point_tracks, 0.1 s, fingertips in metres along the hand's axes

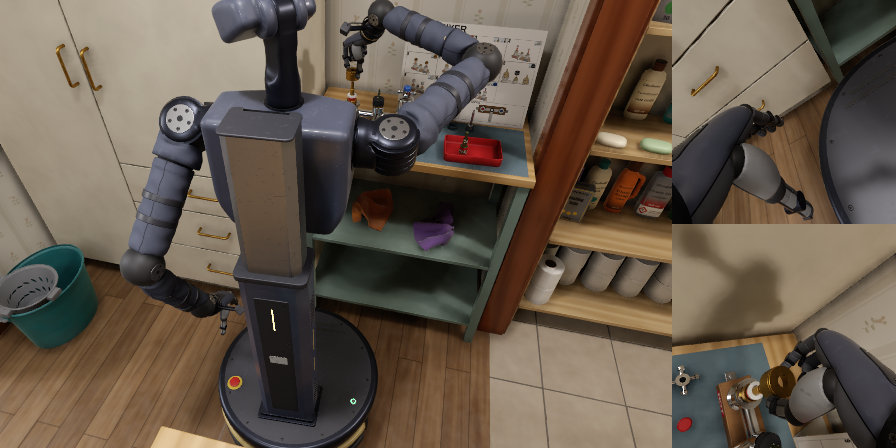R 53 -466 1412, -1 74 68, -52 -58 62, 21, tips 15 21 124, 15 71 125, 7 45 63, -10 43 56, -22 42 50. L -351 303 1519, -1 73 68, -16 67 -72, 96, tips 15 12 123, 21 -106 124, 4 -106 125, -13 -107 122, -28 -104 102. Base. Camera 1673, 1 -73 -68
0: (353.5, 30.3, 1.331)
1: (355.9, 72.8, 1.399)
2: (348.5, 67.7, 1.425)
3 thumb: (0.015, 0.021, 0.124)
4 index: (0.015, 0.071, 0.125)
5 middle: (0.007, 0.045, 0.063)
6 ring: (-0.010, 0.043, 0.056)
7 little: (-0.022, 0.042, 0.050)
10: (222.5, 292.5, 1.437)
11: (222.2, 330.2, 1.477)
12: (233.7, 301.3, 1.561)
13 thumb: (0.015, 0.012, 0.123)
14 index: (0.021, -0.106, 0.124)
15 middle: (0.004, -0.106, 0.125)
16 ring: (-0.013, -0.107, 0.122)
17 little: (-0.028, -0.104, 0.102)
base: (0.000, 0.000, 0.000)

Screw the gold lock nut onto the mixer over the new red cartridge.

0: (353.4, 30.9, 1.331)
1: (354.4, 72.4, 1.405)
2: (349.7, 69.2, 1.421)
3 thumb: (0.016, 0.040, 0.120)
4 index: (0.018, 0.053, 0.121)
5 middle: (0.006, 0.044, 0.063)
7 little: (-0.021, 0.041, 0.051)
10: (222.5, 292.5, 1.437)
11: (222.2, 330.3, 1.477)
12: (233.6, 301.4, 1.561)
